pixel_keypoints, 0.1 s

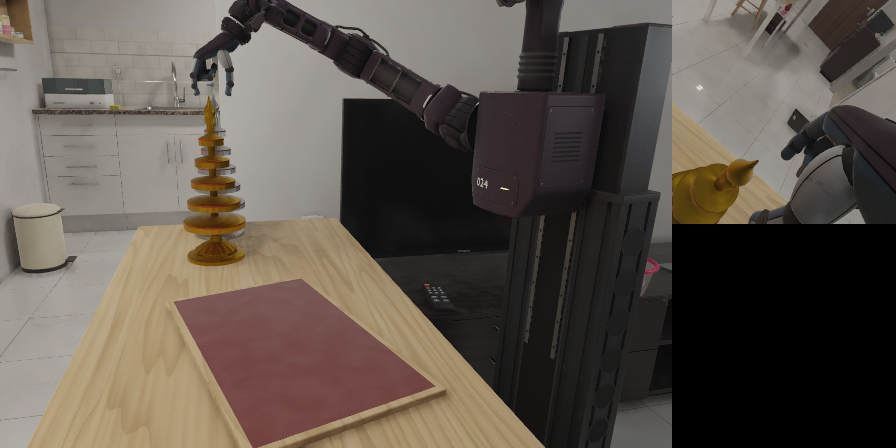R -255 -276 1023, -2 96 27, -96 6 -26, 33, tips 12 8 105, 13 71 105, 5 37 63, -9 34 56, -18 33 50. Base. Camera 372, 2 -96 -27

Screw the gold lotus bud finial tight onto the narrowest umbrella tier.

R385198523401289523373288522t500500500i500499500m500500500r500500500l500500500 B500500500
